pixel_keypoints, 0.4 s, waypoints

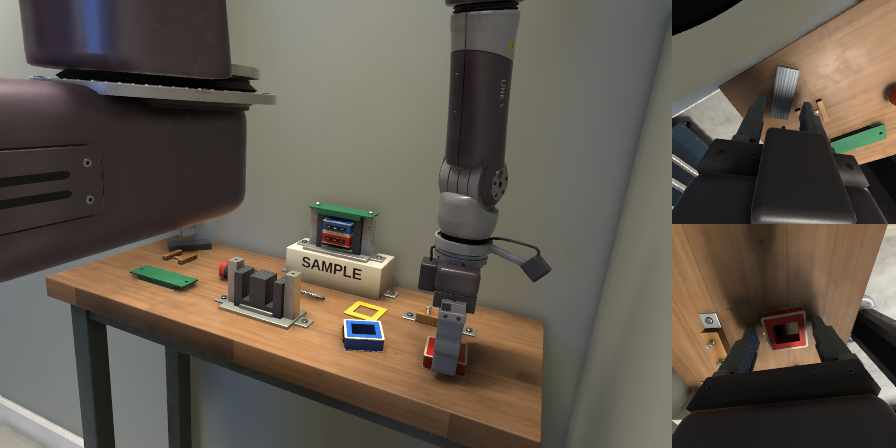R 145 161 590, -8 96 26, -28 23 -93, 75. L -311 5 929, 4 94 34, 45 29 -84, 50. Base. Camera 323, 7 -96 -27

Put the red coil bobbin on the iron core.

R621560502609668485605708523 L341418500 B500500500
